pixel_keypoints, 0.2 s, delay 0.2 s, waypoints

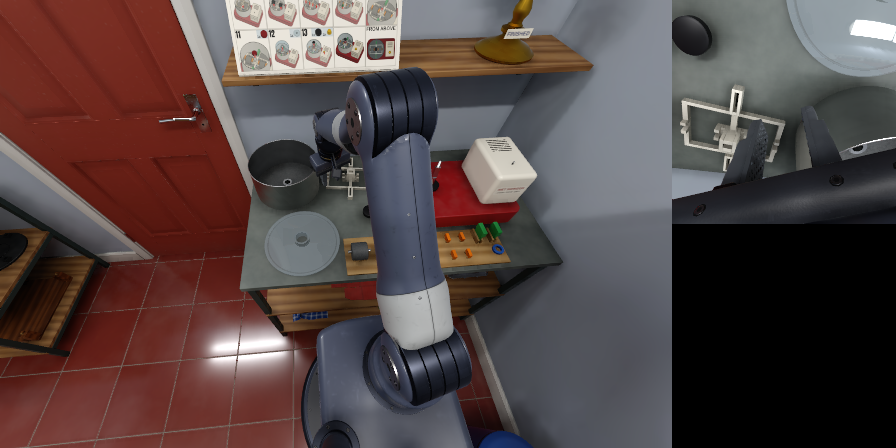R -17 -145 834, -1 44 90, -87 44 -22, 34. Base. Camera 773, 0 -57 -82

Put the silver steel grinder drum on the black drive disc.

R468390506476423508468441492 B500499500
